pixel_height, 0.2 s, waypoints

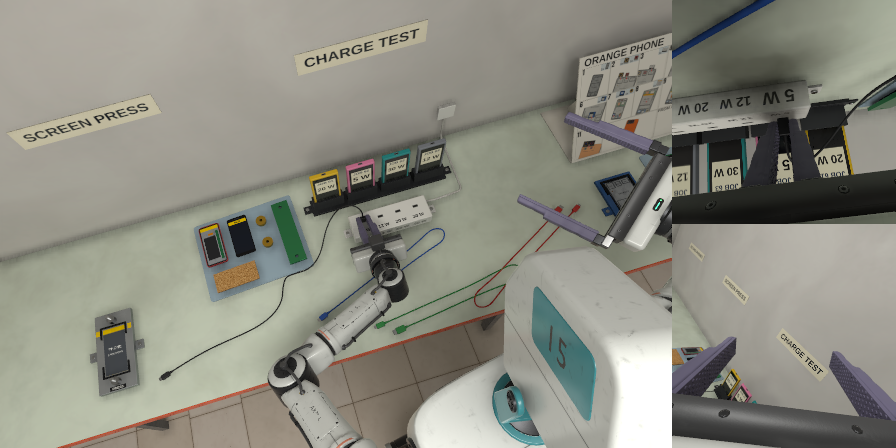R 278 638 406, -80 7 59, 51 -42 75, 128. L -9 1161 571, -24 47 85, -96 1 -28, 15. Base. Camera 1215, -7 90 44, 100 7 0

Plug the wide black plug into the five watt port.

R549160577 L363221053499500499515 B500500500
